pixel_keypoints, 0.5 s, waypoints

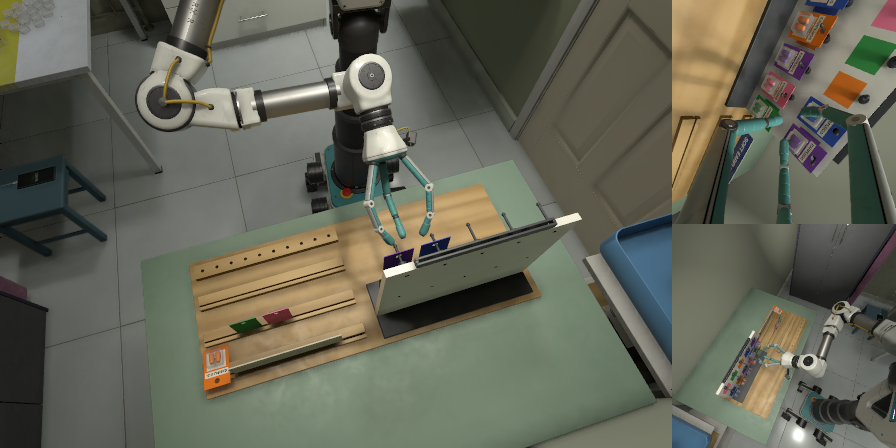R 130 18 768, 25 95 15, 13 12 -98, 40, tips 0 -9 200, 31 18 200, -31 18 200. Base. Camera 889, -4 -44 -90

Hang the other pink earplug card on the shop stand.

R456480575471554584474568585t500500500i500500500m500500500 B500500500
